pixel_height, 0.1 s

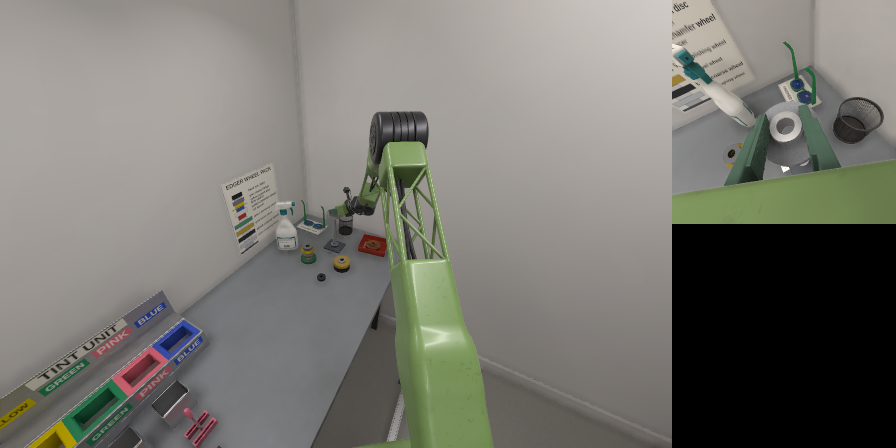R -16 616 1063, -62 50 60, 70 0 72, 37. Head -7 33. Camera 851, 0 55 83, 100 0 0

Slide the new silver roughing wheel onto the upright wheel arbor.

R332211225500500500490
